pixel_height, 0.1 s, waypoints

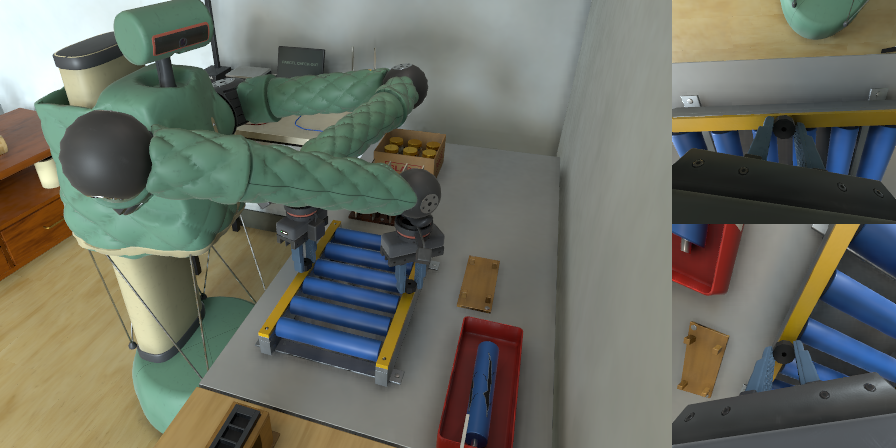R 129 681 805, 0 100 0, -95 0 -31, 27. L -82 681 883, -1 100 0, 58 0 81, 29. Base. Camera 760, -1 55 83, 100 3 0

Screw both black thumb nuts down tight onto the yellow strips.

R409282079500523501486 L304261079500525499484 B500500500
